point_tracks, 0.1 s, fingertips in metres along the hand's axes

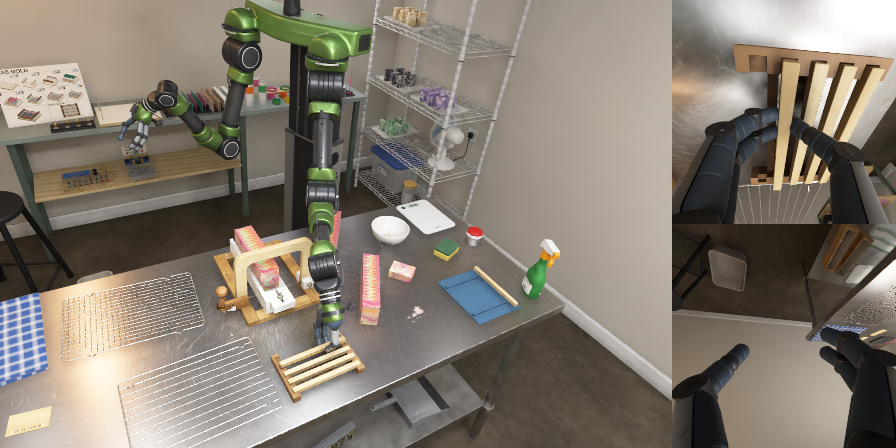R -769 -305 1662, -49 87 3, 74 44 -50, 79, tips 0 -48 146, 12 48 147, -12 48 147. L -30 348 1297, -13 88 45, 49 45 -74, 9, tips 0 13 145, 12 -13 146, -12 -12 146. Base. Camera 1078, 8 -81 -58
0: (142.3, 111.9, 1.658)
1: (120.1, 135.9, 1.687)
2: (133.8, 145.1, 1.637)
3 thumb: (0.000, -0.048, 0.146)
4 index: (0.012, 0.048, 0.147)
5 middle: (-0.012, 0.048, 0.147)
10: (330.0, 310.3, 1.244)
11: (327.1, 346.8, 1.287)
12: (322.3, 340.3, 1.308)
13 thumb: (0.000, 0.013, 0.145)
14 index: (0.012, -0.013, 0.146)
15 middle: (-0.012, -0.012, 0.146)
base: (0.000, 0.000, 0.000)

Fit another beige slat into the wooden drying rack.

0: (142.2, 111.9, 1.658)
1: (120.0, 136.0, 1.687)
2: (133.7, 145.2, 1.637)
10: (330.1, 311.1, 1.246)
11: (326.4, 346.4, 1.292)
12: (323.2, 341.9, 1.307)
13 thumb: (0.000, 0.001, 0.140)
14 index: (0.012, 0.000, 0.141)
15 middle: (-0.012, 0.001, 0.140)
